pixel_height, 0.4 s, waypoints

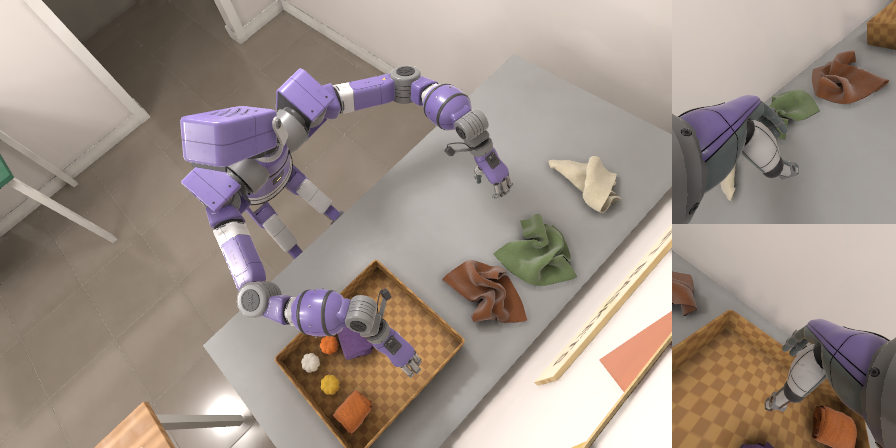R -46 1180 159, 0 100 0, 71 0 -71, 80, tips 14 -1 125, 21 94 126, 4 94 125, -13 94 122. L 242 1159 630, 0 100 0, -62 0 78, 52, tips 14 -13 124, 21 -80 125, 4 -80 126, -13 -81 122. Base. Camera 1311, -17 89 42, 98 19 0

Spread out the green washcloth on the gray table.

R402351131500500500501t500500500i500500500m500500500r500500500 L487186152t500499500i500500500m500501500r500500500 B502569505
